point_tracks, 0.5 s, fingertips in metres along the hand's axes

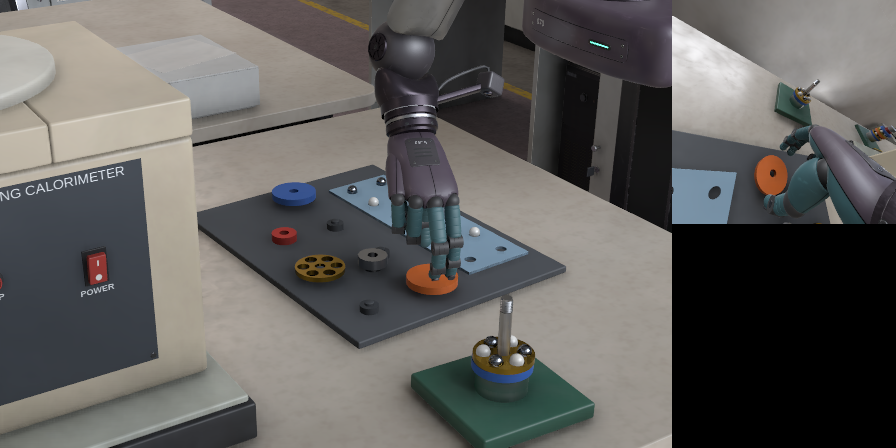R 112 32 1273, 1 90 43, 18 42 -89, 66, tips 15 6 125, 24 88 125, 6 87 125, -10 40 66, -21 39 59. Base. Camera 631, -1 -90 -43
0: (436.1, 154.1, 1.222)
1: (423.2, 234.7, 1.312)
2: (442.4, 268.2, 1.235)
3 thumb: (0.015, 0.006, 0.125)
4 index: (0.024, 0.088, 0.125)
5 middle: (0.006, 0.087, 0.125)
6 ring: (-0.010, 0.040, 0.066)
7 little: (-0.021, 0.039, 0.059)
base: (0.000, 0.000, 0.000)

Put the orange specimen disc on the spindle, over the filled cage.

0: (435.6, 174.9, 1.231)
1: (423.7, 255.1, 1.317)
2: (440.9, 286.1, 1.248)
3 thumb: (0.015, 0.010, 0.125)
4 index: (0.024, 0.083, 0.125)
5 middle: (0.006, 0.082, 0.125)
7 little: (-0.021, 0.040, 0.059)
